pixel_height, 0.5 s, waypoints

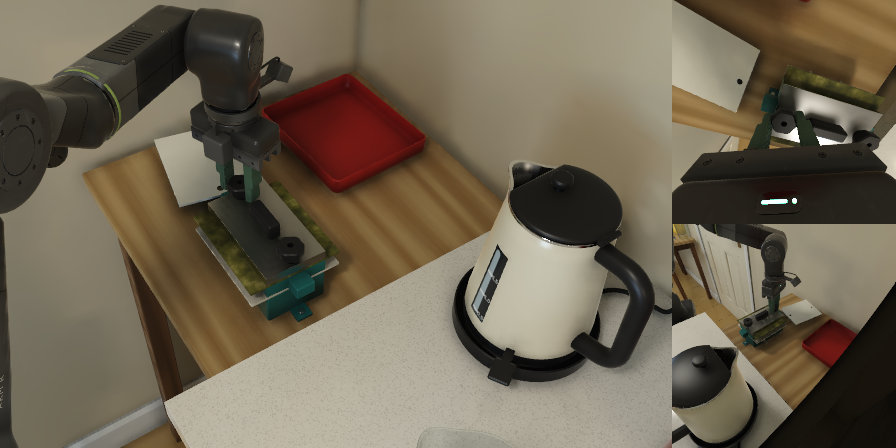R -110 724 742, 0 100 0, 83 0 -56, 33. Camera 838, 2 73 68, 100 -3 0

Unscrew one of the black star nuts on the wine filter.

R239184115500532500515
